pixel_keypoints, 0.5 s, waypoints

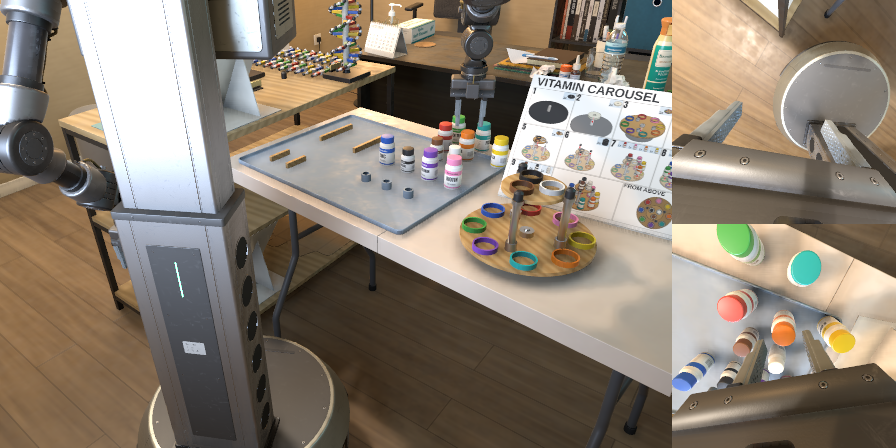R 360 -277 1489, 3 86 51, 98 7 -19, 50. L -480 106 1392, 7 81 58, 95 12 -28, 110. Base. Camera 1373, -3 -86 -51

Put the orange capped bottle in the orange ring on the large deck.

R634297511 L297504500332566500289556500 B500500499
